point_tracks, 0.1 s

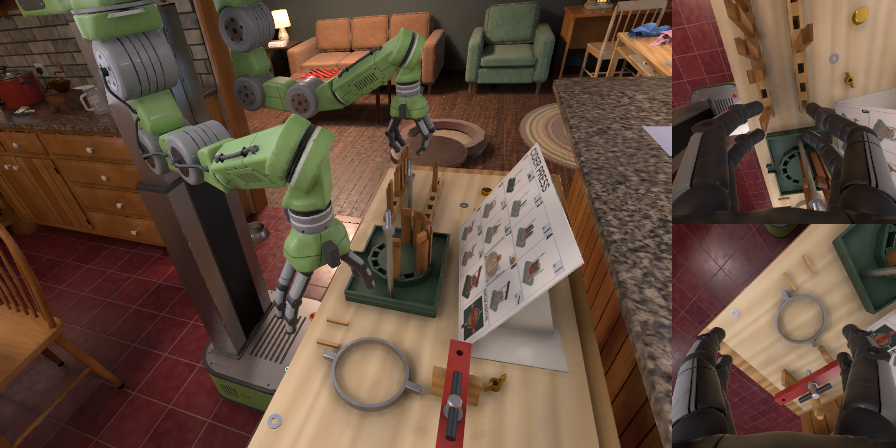R -16 118 593, 11 81 58, 84 -39 38, 126, tips 18 -74 147, 18 74 147, -18 74 147, -18 -74 147. L 206 -215 1014, 17 76 63, 85 21 -48, 46, tips 18 31 147, 18 -31 147, -18 -31 147, -18 31 147. Base. Camera 668, -11 -81 -58
0: (314.8, 237.5, 0.524)
1: (284.8, 317.8, 0.565)
2: (361.8, 275.8, 0.621)
3: (0.018, -0.074, 0.147)
4: (0.018, 0.074, 0.147)
5: (-0.018, 0.074, 0.147)
6: (-0.018, -0.074, 0.147)
10: (407.7, 103.1, 0.939)
11: (421.3, 146.3, 0.998)
12: (398.4, 143.7, 1.030)
13: (0.018, 0.031, 0.147)
14: (0.018, -0.031, 0.147)
15: (-0.018, -0.031, 0.147)
16: (-0.018, 0.031, 0.147)
base: (0.000, 0.000, 0.000)

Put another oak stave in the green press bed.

0: (314.7, 237.5, 0.524)
1: (284.7, 317.8, 0.565)
2: (361.8, 275.8, 0.621)
10: (403.7, 106.9, 1.007)
11: (416.5, 146.1, 1.072)
12: (394.7, 144.2, 1.099)
13: (0.018, 0.032, 0.147)
16: (-0.018, 0.032, 0.147)
